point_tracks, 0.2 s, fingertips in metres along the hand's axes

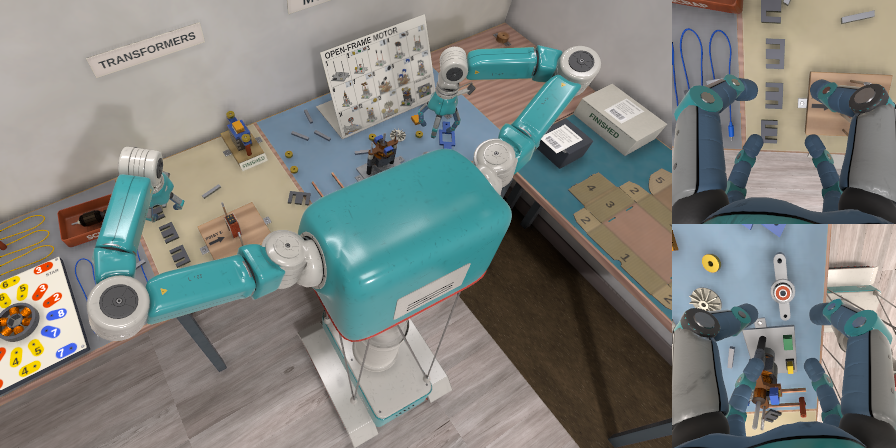R 296 -289 1331, -2 54 84, -33 79 -52, 59, tips 0 -37 123, 36 0 123, 0 36 123, -36 0 123. L -426 -54 1095, -19 29 94, 23 -92 33, 60, tips 0 37 123, 37 0 123, 0 -37 123, -37 0 123. Base. Camera 1128, 1 -54 -84
0: (444.6, 93.1, 1.230)
1: (438.4, 116.0, 1.351)
2: (432.6, 134.3, 1.310)
3 thumb: (0.000, -0.037, 0.123)
4 index: (0.036, 0.000, 0.123)
5 middle: (0.000, 0.036, 0.123)
6 ring: (-0.036, 0.000, 0.123)
10: (149.6, 182.4, 0.983)
11: (165.2, 186.0, 1.109)
12: (153.4, 215.9, 1.082)
13 thumb: (0.000, 0.037, 0.123)
14 index: (0.037, 0.000, 0.123)
15 middle: (0.000, -0.037, 0.123)
16 ring: (-0.037, 0.000, 0.123)
base: (0.000, 0.000, 0.000)

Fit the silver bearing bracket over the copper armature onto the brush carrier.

0: (440.2, 109.4, 1.280)
1: (434.9, 130.1, 1.401)
2: (428.4, 148.0, 1.361)
10: (149.6, 182.3, 0.983)
11: (165.1, 186.0, 1.109)
12: (153.4, 215.8, 1.083)
13 thumb: (0.000, 0.038, 0.124)
base: (0.000, 0.000, -0.001)
